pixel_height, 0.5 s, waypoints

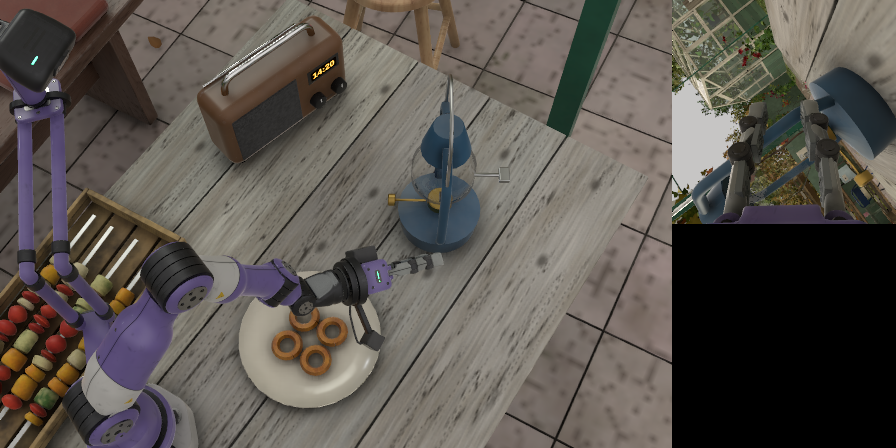R 68 1039 471, 87 32 37, -45 83 34, 27. Camera 1133, -6 89 46, 100 6 0

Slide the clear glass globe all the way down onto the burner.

R498252151527504523500
